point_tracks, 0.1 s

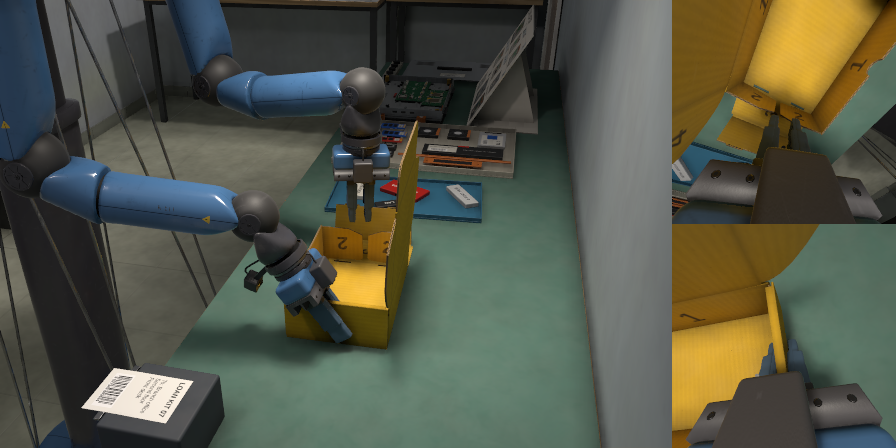R 9 160 1035, 58 77 27, -22 47 -86, 14. L 43 -20 1204, 0 89 46, -100 3 -6, 17. Base. Camera 657, -2 -88 -47
0: (294.8, 268.6, 1.003)
1: (343.5, 320.8, 1.049)
2: (338.7, 334.1, 1.020)
10: (360.1, 149.1, 1.149)
11: (348.6, 212.2, 1.203)
12: (369.1, 211.6, 1.205)
base: (0.000, 0.000, 0.000)

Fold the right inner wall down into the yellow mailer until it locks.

0: (299.0, 272.7, 1.002)
1: (347.9, 325.1, 1.047)
2: (344.0, 336.7, 1.022)
10: (363.3, 154.0, 1.148)
11: (351.8, 215.5, 1.208)
12: (372.0, 217.6, 1.201)
base: (0.001, 0.000, 0.000)
